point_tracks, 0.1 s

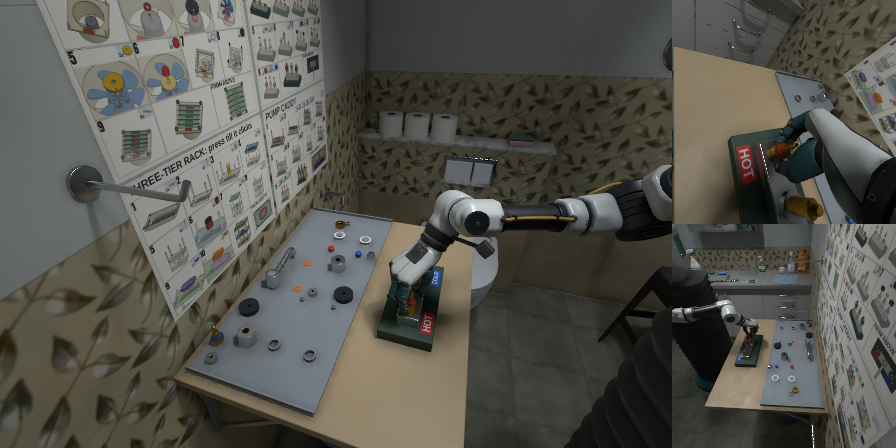R 163 170 742, 4 84 55, -89 27 -36, 19, tips 13 30 124, 24 64 125, 6 64 124, -10 40 61, -21 39 56. Base. Camera 638, -3 -84 -55
0: (414.5, 258.0, 0.676)
1: (416.7, 297.6, 0.749)
2: (402.2, 304.0, 0.735)
3: (0.013, 0.030, 0.124)
4: (0.024, 0.064, 0.125)
5: (0.006, 0.064, 0.124)
6: (-0.010, 0.040, 0.061)
7: (-0.021, 0.039, 0.056)
base: (0.000, 0.000, 0.000)

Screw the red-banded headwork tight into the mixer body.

0: (415.2, 258.3, 0.674)
1: (414.9, 300.7, 0.741)
2: (404.2, 301.4, 0.740)
3: (0.018, 0.048, 0.118)
4: (0.022, 0.054, 0.122)
5: (0.006, 0.056, 0.121)
6: (-0.010, 0.040, 0.059)
7: (-0.020, 0.039, 0.054)
